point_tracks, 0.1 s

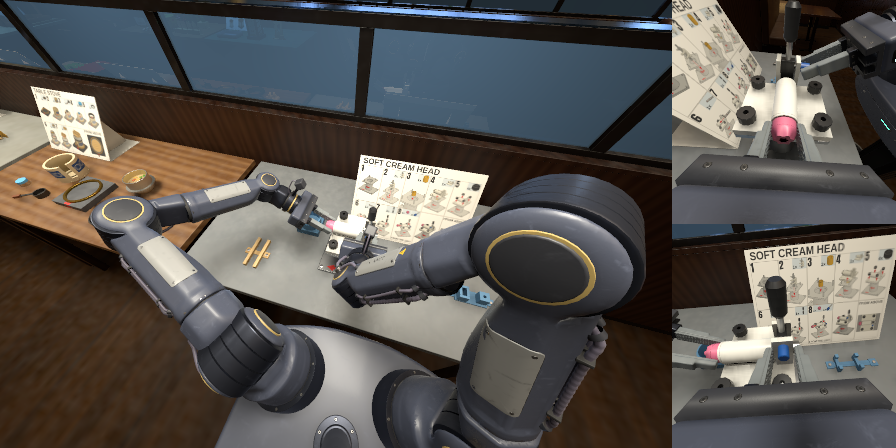R 91 41 645, 25 -35 90, 96 22 -18, 30. L -21 3 712, 83 50 24, -28 76 -59, 34. Base. Camera 743, 0 -61 -79
0: (360.5, 257.9, 0.536)
1: (358.1, 235.3, 0.649)
2: (375.1, 239.3, 0.640)
10: (295.4, 204.6, 0.683)
11: (325.9, 230.6, 0.696)
12: (331.0, 217.7, 0.728)
base: (0.000, 0.000, 0.000)

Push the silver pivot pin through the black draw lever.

0: (359.0, 262.9, 0.528)
1: (356.8, 239.1, 0.641)
2: (374.0, 243.2, 0.632)
10: (294.5, 204.4, 0.683)
11: (325.6, 229.2, 0.699)
12: (329.7, 218.8, 0.725)
